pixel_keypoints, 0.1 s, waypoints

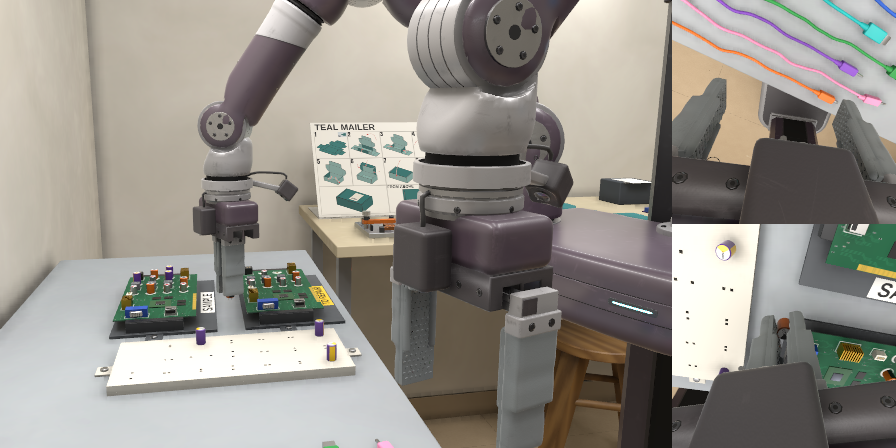R -150 86 900, -1 98 18, -56 -15 81, 11. L 82 110 414, 0 98 19, -48 -17 86, 94. Base. Camera 319, 0 -98 -19

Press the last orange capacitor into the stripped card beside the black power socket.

R408449608406564611411559603 L631480500573704499688810499 B500500500
